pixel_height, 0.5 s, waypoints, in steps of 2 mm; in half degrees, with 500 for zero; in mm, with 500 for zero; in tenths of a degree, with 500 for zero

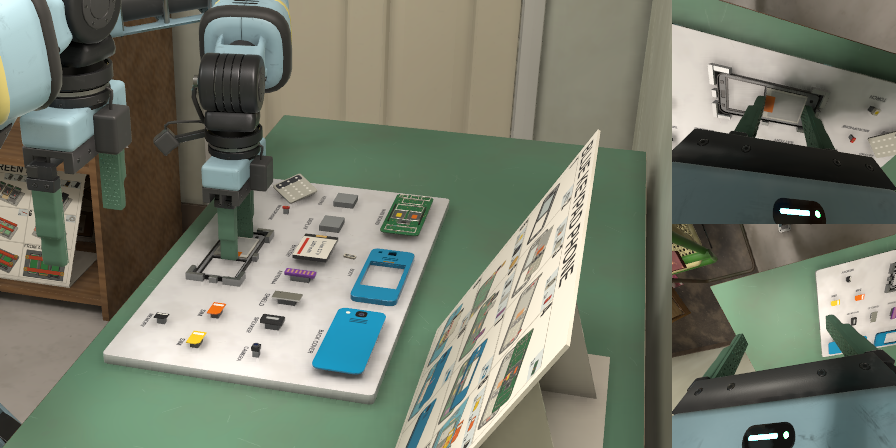R -223 449 920, 0 100 0, 25 0 97, 110. L -117 641 1270, 0 100 0, 24 0 97, 51. Base. Camera 1468, 1 44 90, 100 -1 0

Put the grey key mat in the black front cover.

R085222509 L236237415500501500515 B500500500
